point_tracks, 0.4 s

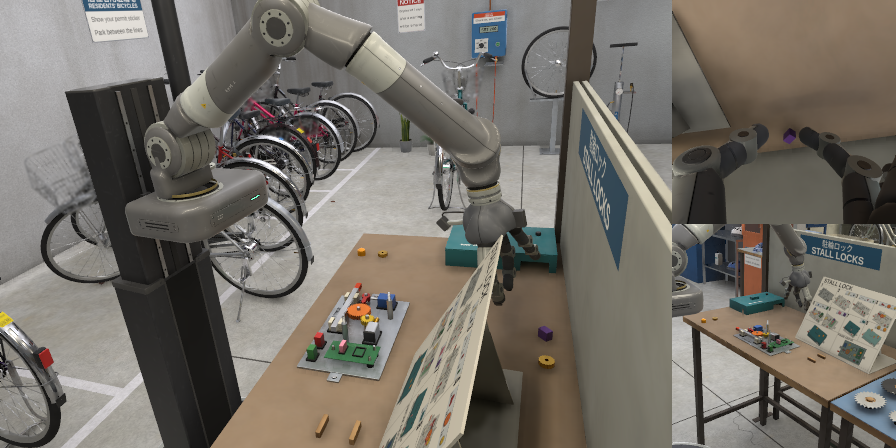R 321 120 936, 26 93 24, 57 -35 74, 35, tips 0 -30 176, 30 125 157, 0 28 178, -30 125 157. Base. Camera 599, -10 -92 -38
0: (490.1, 227.2, 0.907)
1: (497.0, 291.7, 0.916)
2: (505.9, 279.0, 0.956)
3: (0.000, -0.030, 0.176)
4: (0.030, 0.125, 0.157)
5: (0.000, 0.028, 0.178)
6: (-0.030, 0.125, 0.157)
base: (0.000, 0.000, 0.000)

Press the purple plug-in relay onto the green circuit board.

0: (529.2, 245.9, 0.873)
1: (543.8, 309.1, 0.891)
2: (533.5, 293.9, 0.941)
6: (-0.030, 0.126, 0.157)
